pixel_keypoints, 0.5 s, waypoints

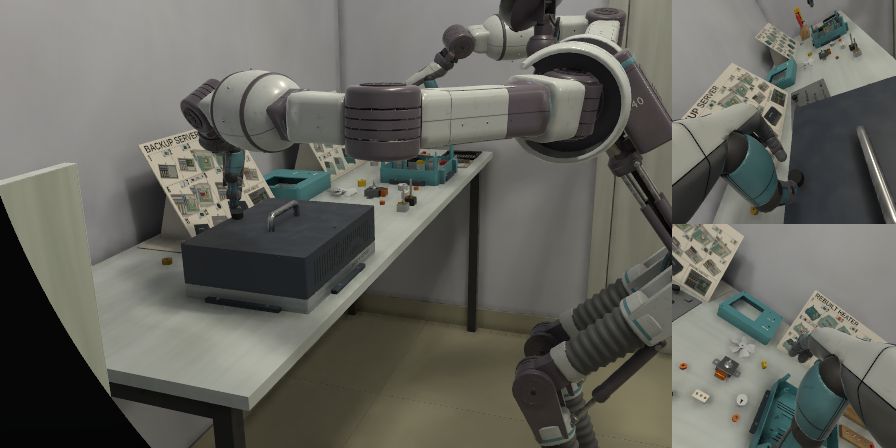R 261 -339 2160, 4 96 29, -92 -8 38, 119, tips 21 -28 143, 30 144 145, 6 145 145. L -225 -61 1533, 3 94 33, 3 33 -94, 19, tips 22 -31 153, 23 -86 155, 9 -54 93. Base. Camera 1325, -4 -96 -29

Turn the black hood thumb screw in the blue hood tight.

R581279500t500500500m500499501 L396391503404471506396466501t500500500i500500500m500499500 B500500500
